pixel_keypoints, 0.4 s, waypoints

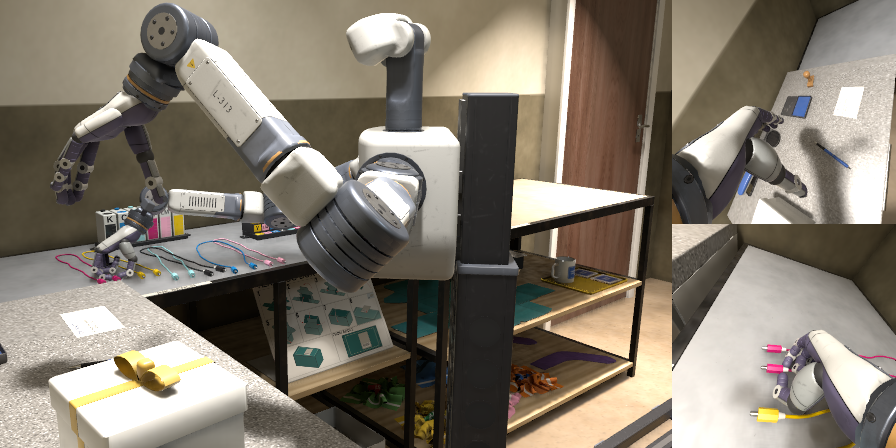R -526 139 1495, 10 99 -8, -95 7 -32, 2, tips 18 34 106, 19 57 107, 6 43 74, -10 40 66, -22 39 60. L -290 -39 829, 0 98 22, 99 2 -11, 96, tips 15 12 123, 21 -106 124, 4 -106 125, -13 -107 122, -28 -104 102. Base. Camera 458, 0 -98 -22

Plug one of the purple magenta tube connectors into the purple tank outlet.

R276503498282577497276578499t500506498i501494498m500500495r500500496l502500495 L274316500 B500500500
